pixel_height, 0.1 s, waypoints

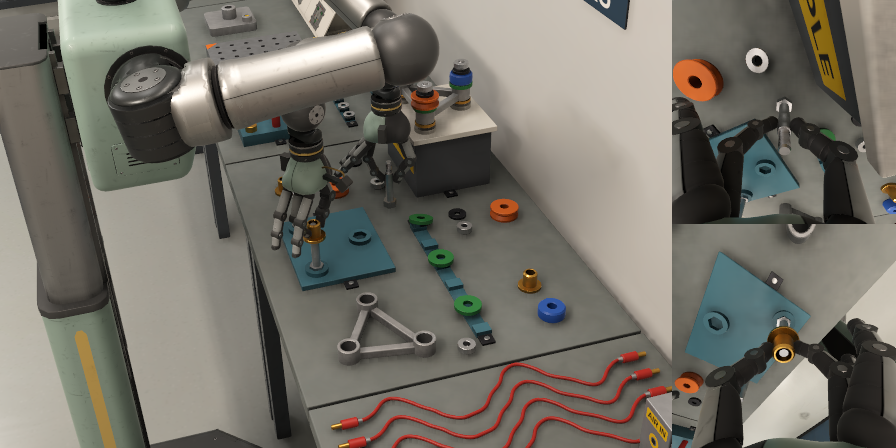R -97 952 1417, 0 100 -1, -60 -1 -80, 19, tips 0 -20 144, 23 77 145, 0 17 146, -23 78 145. L 50 994 1649, 1 100 0, 97 -1 -25, 13, tips 0 17 145, 23 -100 132, 0 -14 147, -23 -100 132. Base. Camera 1067, -3 56 83, 100 6 0

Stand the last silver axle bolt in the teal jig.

R313242075502500500486t500511496i500500501m500482493r500500500 L388171078500500500487t500488495i500505504m500519492r500505504 B500500500
